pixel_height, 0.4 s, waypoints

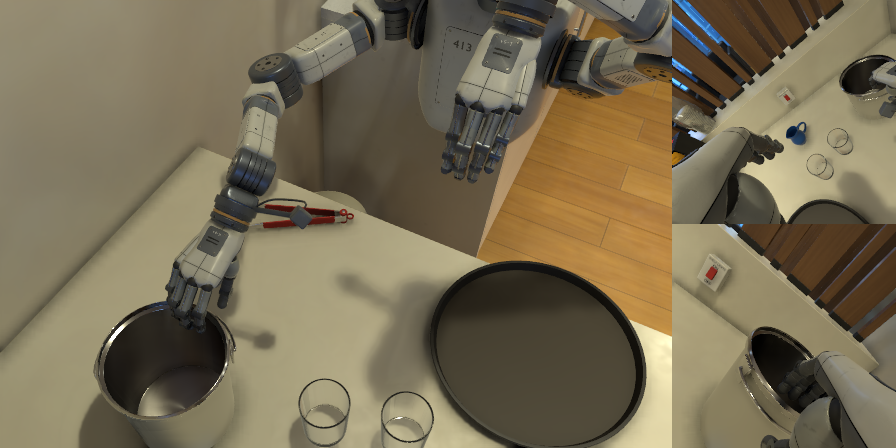R -189 854 529, -16 95 -27, -45 -31 -84, 47, tips 15 17 124, 21 79 125, 4 80 125, -12 78 122, -27 80 109. L 167 562 603, 0 100 0, 47 0 88, 96, tips 15 12 123, 21 -106 124, 4 -106 125, -13 -107 122, -28 -104 102. Camera 1032, 0 77 64, 100 0 0

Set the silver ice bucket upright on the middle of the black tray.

R210311179500500500499t500499500i500498500m500497500r500500500l500499500 L468136471
